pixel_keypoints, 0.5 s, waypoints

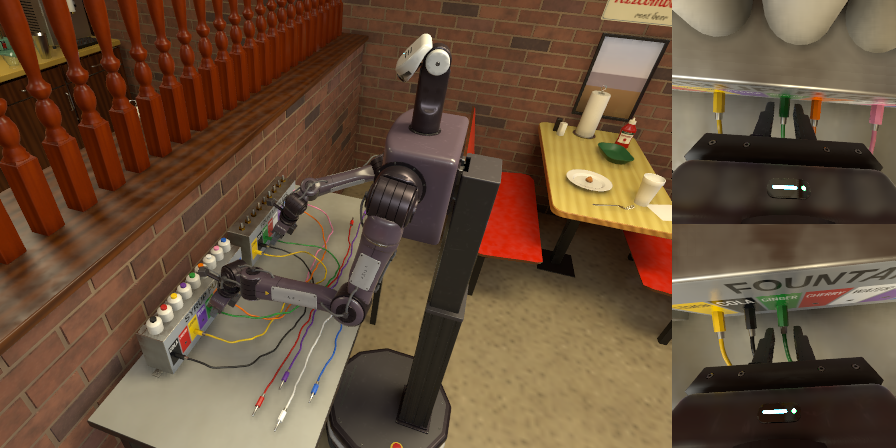R -237 59 1643, -45 63 64, 31 -55 77, 27. L -381 273 1338, -45 63 64, 31 -56 77, 27. Base. Camera 1878, 5 -80 -60

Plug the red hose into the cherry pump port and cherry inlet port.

R473479489457504502465496498 L407595453394625445392643442 B500500500
